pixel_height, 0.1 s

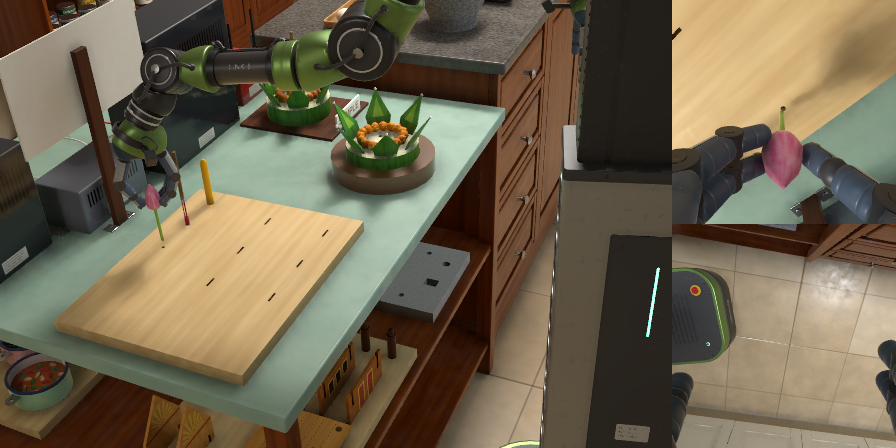R 440 708 1621, 0 100 0, 20 0 98, 126, tips 0 -75 146, 12 74 147, -12 74 147. L -380 768 1301, -1 100 0, -94 0 -34, 20, tips 0 20 145, 12 -17 146, -12 -17 147. Base. Camera 896, -4 55 84, 100 7 0

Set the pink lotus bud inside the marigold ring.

R581061188500500500500 L152191136500500500485t500490497i500507498m500508498 B500500500
